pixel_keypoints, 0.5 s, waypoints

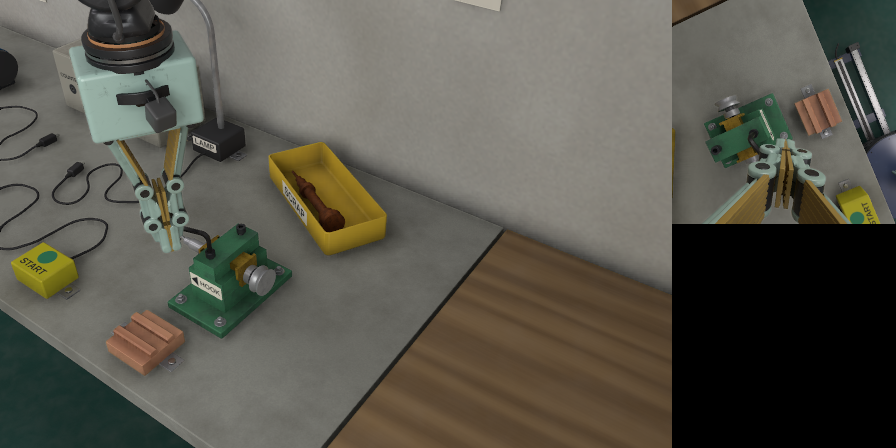R -211 9 862, 1 78 62, -92 25 -30, 0. Camera 1482, 1 -78 -62

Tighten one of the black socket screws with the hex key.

R383357547401471545384480541
